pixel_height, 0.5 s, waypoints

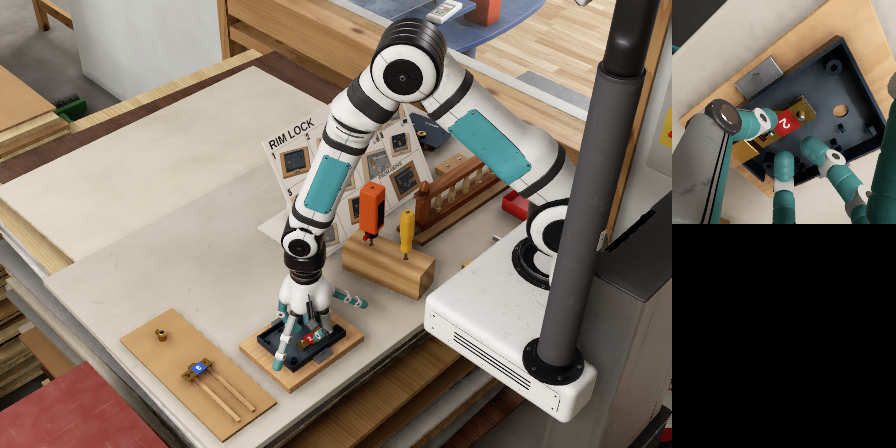R -55 1247 1168, 2 100 2, -69 -1 73, 29, tips 0 -23 147, 113 -37 129, 13 18 147, -13 18 147, -113 -37 129. Base. Camera 1303, 0 64 77, 100 0 0

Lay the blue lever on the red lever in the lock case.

R291325077498443499506t500497500i499500500m502502500r498503500l500500500 B500500500
